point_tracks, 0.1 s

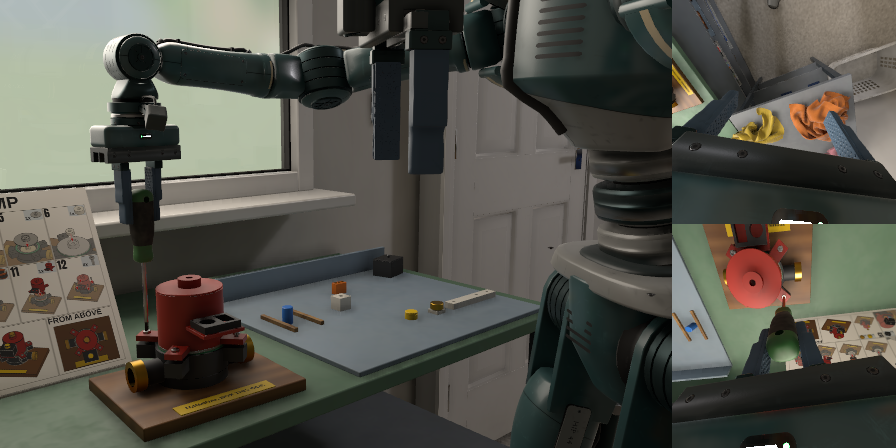R -271 -15 918, 0 99 17, -68 13 -72, 31. L 47 -53 465, 0 99 17, 13 17 -98, 110. Base. Camera 393, 0 -99 -17
0: (134.5, 124.8, 0.898)
1: (155.0, 210.4, 0.937)
2: (122.2, 214.6, 0.900)
10: (405.4, -32.2, 0.444)
11: (426.9, 154.3, 0.401)
12: (384.1, 143.1, 0.528)
base: (0.000, 0.000, 0.000)

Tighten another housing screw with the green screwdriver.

0: (136.2, 125.6, 0.898)
1: (156.3, 212.5, 0.925)
2: (124.7, 213.8, 0.913)
10: (405.0, -32.2, 0.444)
11: (426.5, 154.3, 0.401)
12: (383.8, 143.1, 0.528)
